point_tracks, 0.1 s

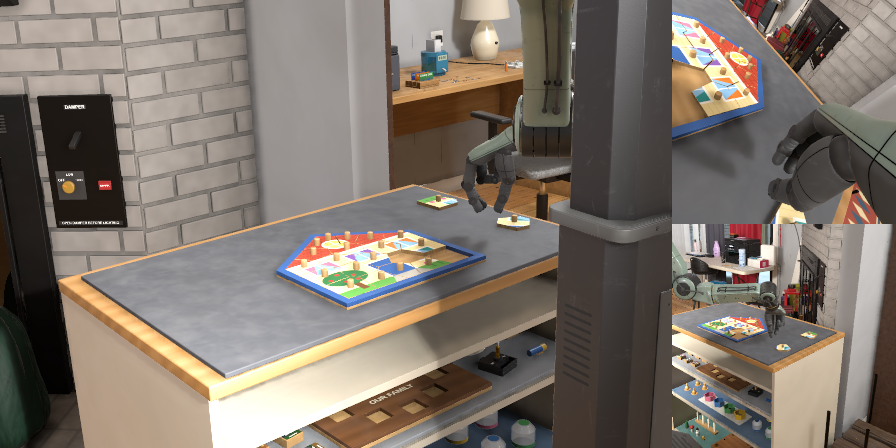R 311 -42 1828, 4 95 31, -88 -11 47, 19, tips 19 37 149, 31 75 150, 8 75 150, -13 48 80. Base. Camera 615, -5 -95 -31
0: (489.1, 144.4, 1.791)
1: (497.6, 203.3, 1.819)
2: (479.4, 201.3, 1.837)
3: (0.019, 0.037, 0.149)
4: (0.031, 0.075, 0.150)
5: (0.008, 0.075, 0.150)
6: (-0.013, 0.048, 0.080)
base: (0.000, 0.000, 0.000)

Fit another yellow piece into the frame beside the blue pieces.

0: (505.4, 144.2, 1.815)
1: (513.5, 202.5, 1.841)
2: (496.3, 200.0, 1.863)
